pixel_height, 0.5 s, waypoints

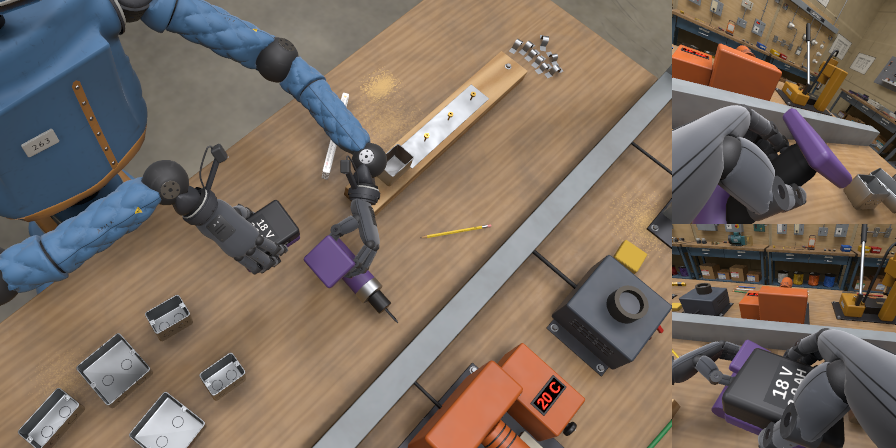R -27 1053 471, 43 84 34, 58 3 -82, 72, tips 14 3 124, 28 91 125, 6 92 125, -17 92 121. L 114 1166 466, -66 45 -61, -66 5 75, 33, tips 19 -18 124, 25 -69 125, 6 -68 125, -14 -67 121. Camera 1295, 9 90 43, 100 -10 0

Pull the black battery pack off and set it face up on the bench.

R241246157492512509485t505541494i498473498m500485498r500493500 L320279096523501474485t504457484i498523491m500513494r501504498
